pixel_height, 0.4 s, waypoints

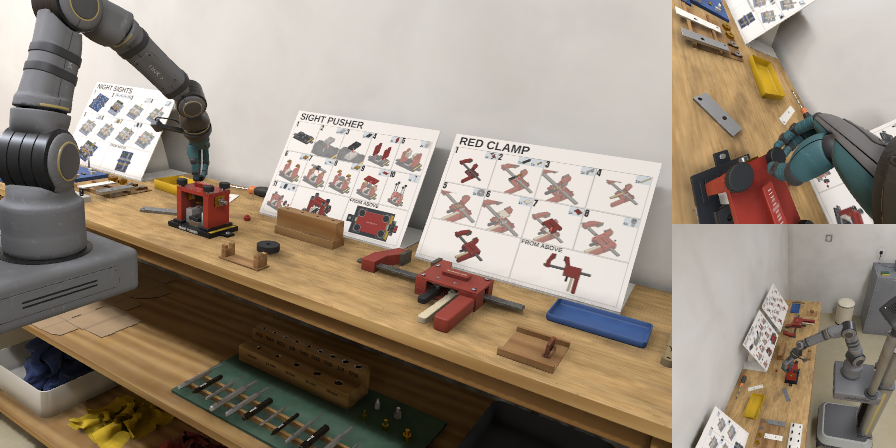R -310 304 1355, -1 100 -1, 9 1 100, 17, tips 13 25 104, 20 55 105, 5 54 105. Base. Camera 422, 2 28 96, 100 -7 0

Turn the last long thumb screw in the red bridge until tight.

R197175117500579500485t502516494i499492498m500493497 B500500500
